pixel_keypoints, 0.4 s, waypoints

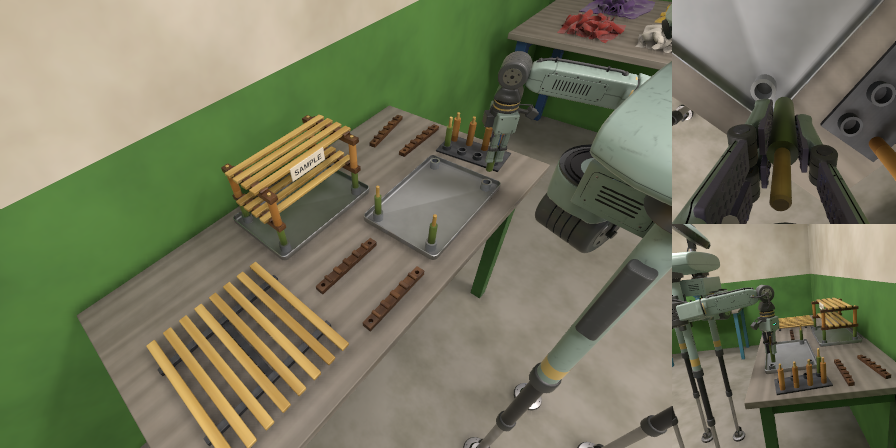R 457 -204 1060, 10 68 73, 4 -74 68, 17. Base. Camera 1552, -10 -68 -73

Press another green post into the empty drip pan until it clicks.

R663346485654405491652398480 B500500500
